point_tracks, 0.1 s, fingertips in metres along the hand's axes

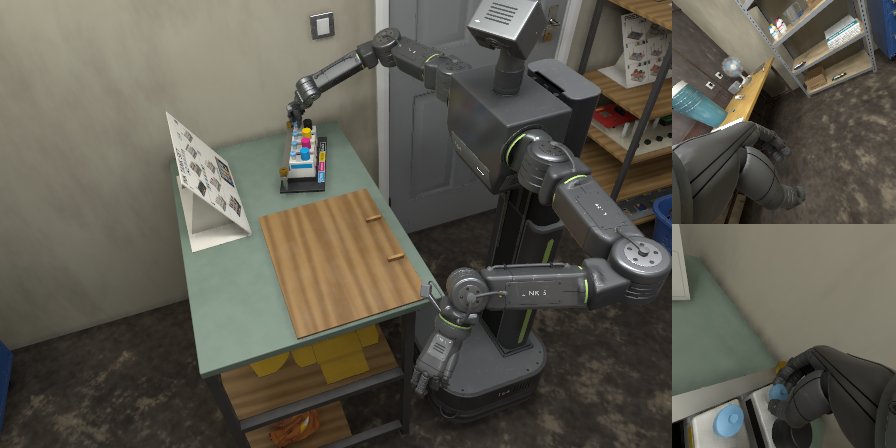R -142 -365 1858, 7 72 69, -55 -55 63, 13, tips 14 26 104, 21 52 105, 5 52 104, -9 36 47, -19 36 43. L 176 296 974, 7 72 69, 60 -58 55, 39, tips 13 -13 105, 20 -65 106, 6 -65 105, -9 -34 56, -18 -33 50. Base. Camera 1127, -7 -72 -69
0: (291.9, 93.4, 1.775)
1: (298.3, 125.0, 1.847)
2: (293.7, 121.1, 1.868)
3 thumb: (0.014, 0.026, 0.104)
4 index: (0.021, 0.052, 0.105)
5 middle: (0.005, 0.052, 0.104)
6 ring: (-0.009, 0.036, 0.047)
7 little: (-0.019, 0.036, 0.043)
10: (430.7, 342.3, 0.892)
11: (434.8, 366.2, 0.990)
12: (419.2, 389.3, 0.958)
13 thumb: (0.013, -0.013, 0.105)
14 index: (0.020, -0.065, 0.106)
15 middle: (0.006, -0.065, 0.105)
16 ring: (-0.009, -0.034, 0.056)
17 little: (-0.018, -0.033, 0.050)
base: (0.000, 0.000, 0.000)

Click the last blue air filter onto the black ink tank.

0: (292.0, 94.0, 1.776)
1: (297.7, 124.7, 1.852)
2: (294.9, 122.4, 1.865)
3 thumb: (0.016, 0.047, 0.095)
4 index: (0.018, 0.039, 0.100)
5 middle: (0.005, 0.042, 0.101)
7 little: (-0.018, 0.036, 0.043)
10: (430.1, 341.9, 0.892)
11: (434.4, 365.8, 0.991)
12: (418.7, 389.0, 0.958)
15 middle: (0.006, -0.066, 0.105)
16 ring: (-0.009, -0.033, 0.056)
17 little: (-0.018, -0.033, 0.049)
